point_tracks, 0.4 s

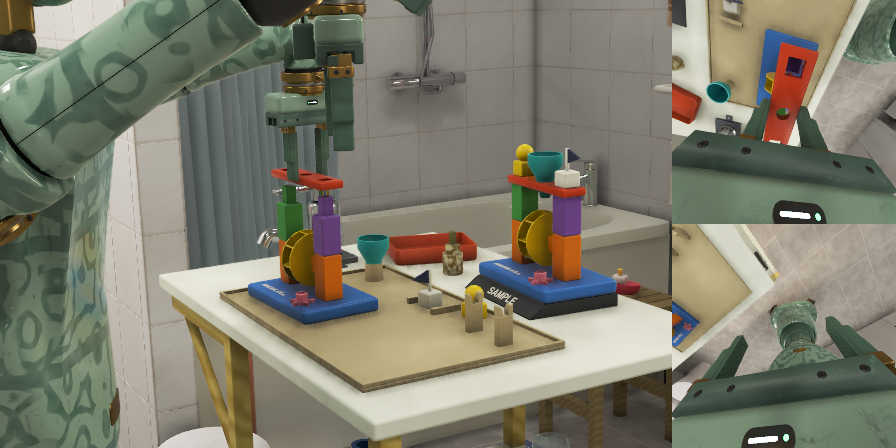R 4 -97 1137, 4 98 21, 6 21 -98, 110. L -44 -81 1647, 3 98 22, -87 14 -48, 39. Base. Camera 485, -4 -98 -21
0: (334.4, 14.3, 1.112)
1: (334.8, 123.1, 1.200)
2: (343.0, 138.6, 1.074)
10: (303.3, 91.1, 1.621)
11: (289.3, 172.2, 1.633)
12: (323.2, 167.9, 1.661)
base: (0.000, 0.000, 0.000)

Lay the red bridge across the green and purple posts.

0: (334.2, 14.3, 1.112)
1: (334.6, 123.1, 1.200)
2: (342.9, 138.6, 1.074)
10: (304.2, 99.1, 1.624)
11: (293.0, 179.6, 1.638)
12: (321.4, 175.9, 1.661)
